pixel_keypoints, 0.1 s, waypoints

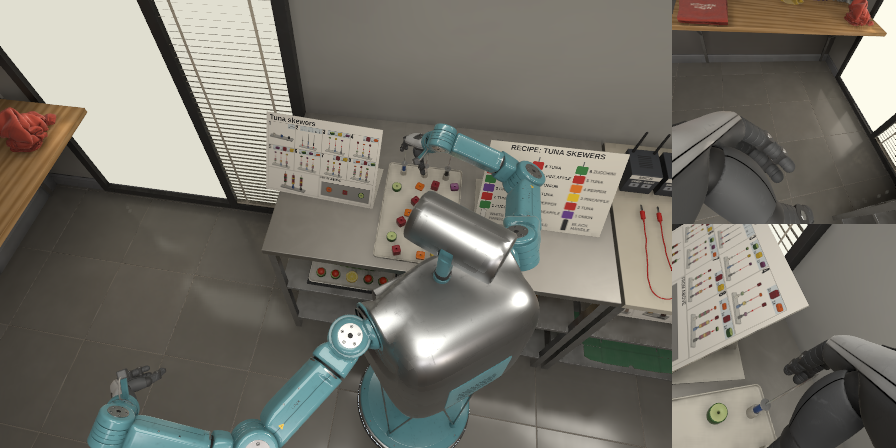R 257 -214 1540, 6 52 85, -46 -74 49, 96, tips 15 -12 123, 21 106 124, 4 106 125. L -437 352 1100, 44 -19 88, 87 -15 -47, 36, tips 15 -21 125, 21 -72 126, 4 -72 125. Base. Camera 1433, -6 -52 -85

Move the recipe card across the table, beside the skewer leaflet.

R583364496589417498572385495t500506501i500494501m500493500 L272758500324720501310719498t500500500i500500500m501500500 B500500500
